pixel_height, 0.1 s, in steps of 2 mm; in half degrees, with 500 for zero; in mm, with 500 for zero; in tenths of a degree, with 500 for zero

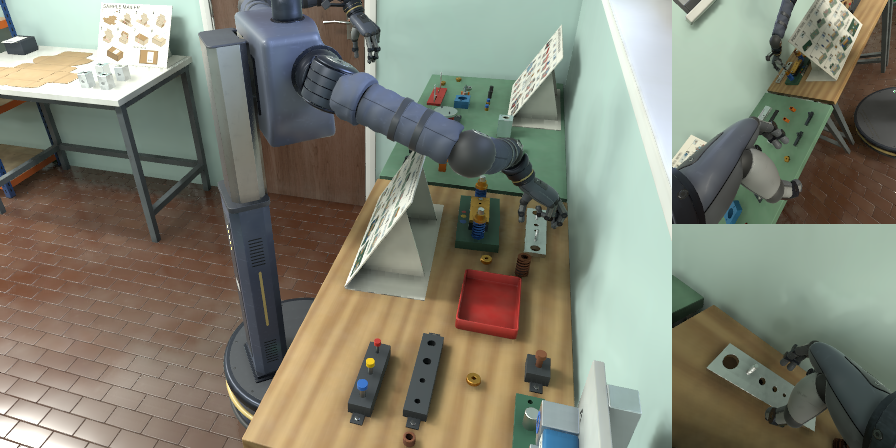R 506 830 1204, 0 100 0, 95 0 -31, 66, tips 15 6 125, 24 87 125, 6 87 125, -10 40 66, -21 39 60. L 73 579 1841, 0 100 0, -65 0 76, 57, tips 15 -11 124, 24 -82 125, 6 -83 126, -10 -40 66, -21 -40 59. Base. Camera 1672, -2 56 83, 100 4 0

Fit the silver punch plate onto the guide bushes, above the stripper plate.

R536226410500500500500t500500500i500500500m500500500r500500499l500500500 L363055547500500500499t500500500i500500500m500500500r500500500l500500500 B500500500
